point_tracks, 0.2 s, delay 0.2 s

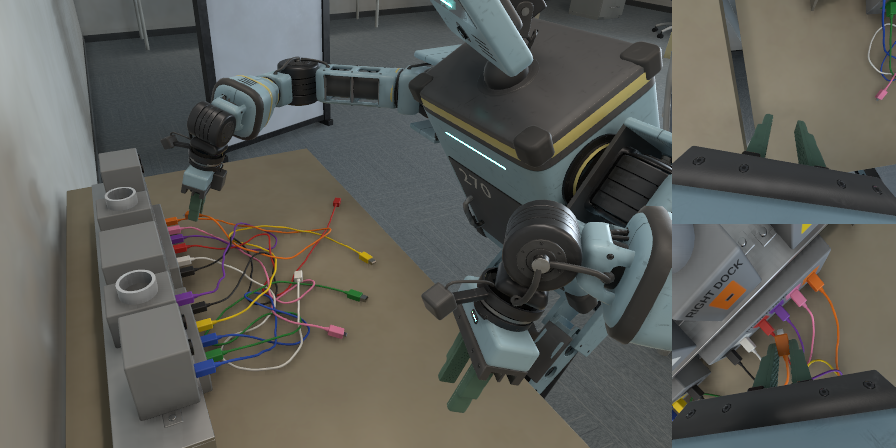R -298 -25 1114, -29 79 53, 10 -53 84, 16. L 137 189 608, -29 82 50, -7 -54 84, 32. Base. Camera 680, 0 -85 -53
0: (203.7, 162.7, 1.050)
1: (191.9, 215.4, 1.099)
2: (197.5, 206.8, 1.129)
10: (499.8, 310.2, 0.548)
11: (447.9, 368.7, 0.629)
12: (459.6, 404.5, 0.586)
base: (0.000, 0.000, 0.000)

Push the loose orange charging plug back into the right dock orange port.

0: (187.6, 144.9, 1.036)
1: (178.3, 201.6, 1.075)
2: (177.0, 195.4, 1.097)
10: (499.9, 310.4, 0.548)
11: (447.9, 368.9, 0.630)
12: (459.6, 404.7, 0.586)
